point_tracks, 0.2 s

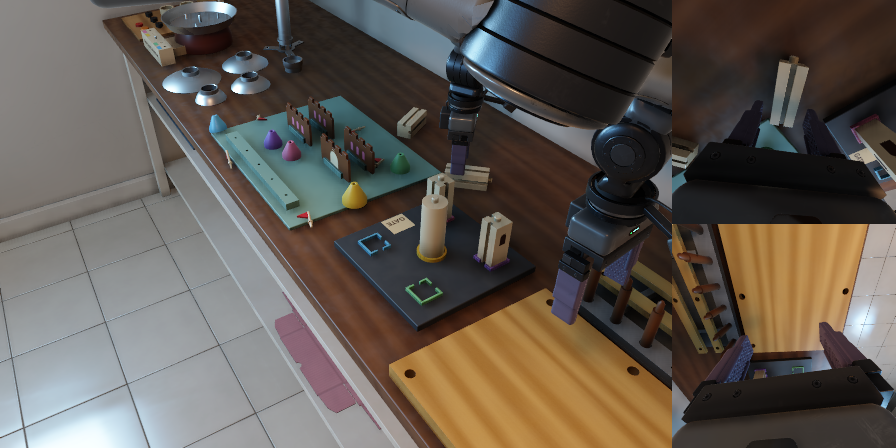R 308 80 737, 4 79 61, -80 39 -46, 94. L 259 -133 1282, 4 79 61, -28 60 -75, 57. Base. Camera 748, -4 -79 -61
0: (615.0, 209.4, 0.663)
1: (618.8, 269.1, 0.763)
2: (561.2, 311.1, 0.711)
10: (463.7, 107.5, 1.208)
11: (456.4, 169.2, 1.252)
12: (461.0, 150.1, 1.311)
base: (0.000, 0.000, 0.000)

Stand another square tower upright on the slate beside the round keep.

0: (615.2, 209.3, 0.663)
1: (618.9, 269.1, 0.763)
2: (561.3, 311.1, 0.711)
10: (462.1, 116.7, 1.220)
11: (454.8, 177.5, 1.265)
12: (459.7, 158.1, 1.323)
